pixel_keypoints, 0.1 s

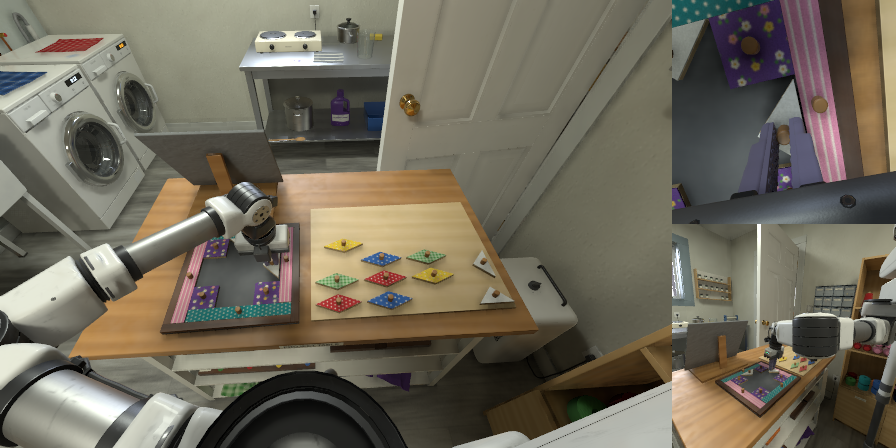R -162 90 699, -1 57 82, 100 -6 5, 11. Base. Camera 1440, 0 -68 -74

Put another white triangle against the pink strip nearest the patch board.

R425515500431554501439552500
